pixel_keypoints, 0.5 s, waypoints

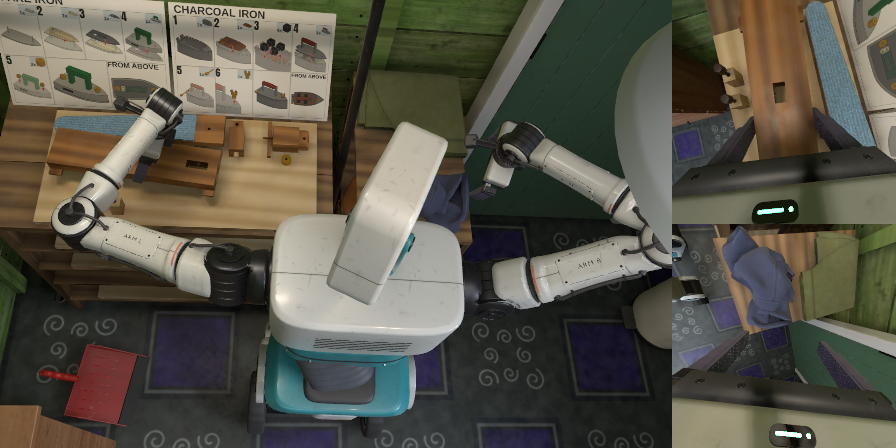R 342 -130 1370, -3 8 100, 34 -93 9, 128. L -473 -160 1465, -44 34 83, 10 -90 42, 100. Base. Camera 1425, 11 -41 -91

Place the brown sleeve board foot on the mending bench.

R663399500636459500657370500 L314348434326352444292397447 B500500500
